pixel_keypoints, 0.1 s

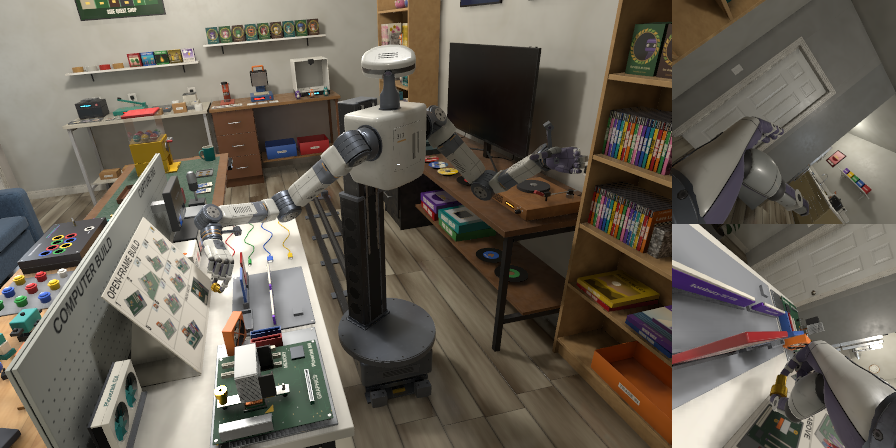R -350 185 1256, -16 99 -4, 71 9 -70, 16, tips 15 25 124, 15 68 125, 6 44 63, -10 42 56, -22 42 51. L 616 -189 1180, -74 18 -65, -67 -9 74, 96, tips 15 12 123, 21 -106 124, 4 -106 125, -13 -107 122, -28 -104 102. Base. Camera 740, -8 -90 -43

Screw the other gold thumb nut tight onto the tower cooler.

R393524517382578520384581527t501513497i502487497m500500500r500502499l501500501 L732394500 B500500500
